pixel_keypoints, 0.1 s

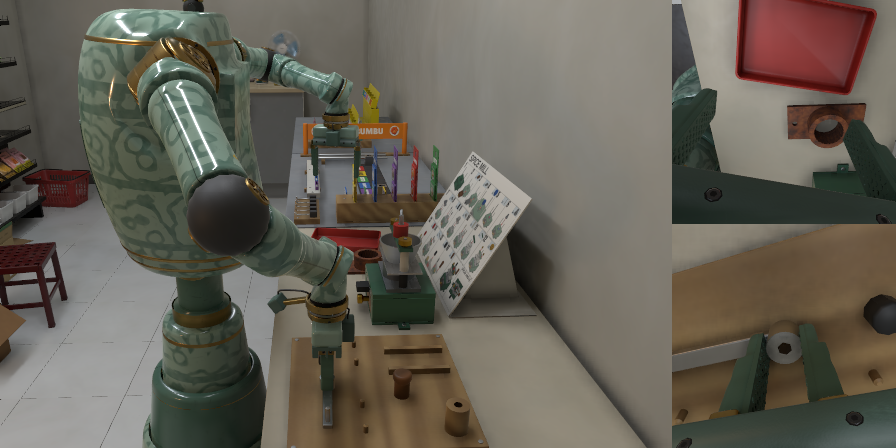R -15 261 983, 0 94 34, -1 -34 94, 24. L 0 -137 1511, 0 94 34, 98 7 -20, 98. Base. Camera 1431, 0 -94 -34

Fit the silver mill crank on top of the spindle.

R490634500490732512490721489 L499353500
